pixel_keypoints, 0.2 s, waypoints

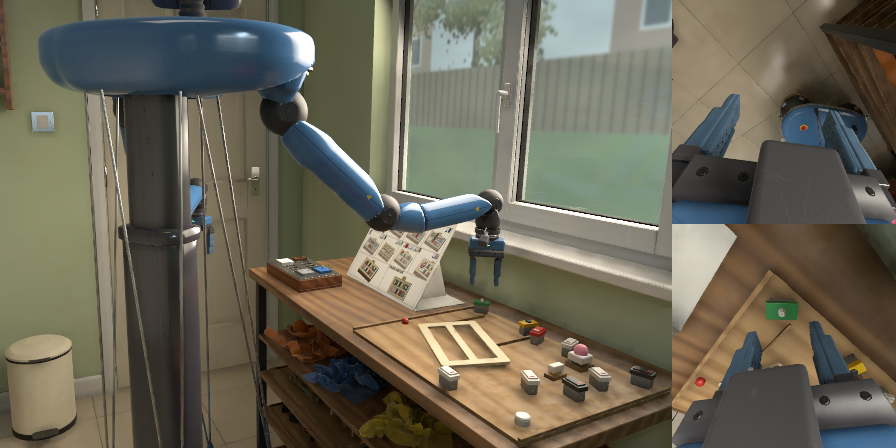R 422 160 1574, -2 98 18, 98 5 -18, 55. L -505 91 2021, -2 98 18, 94 8 -34, 94. Base. Camera 548, 2 -98 -18

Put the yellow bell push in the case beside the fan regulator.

R650522498634582498661585498 L361486498375537498349532498 B482480500
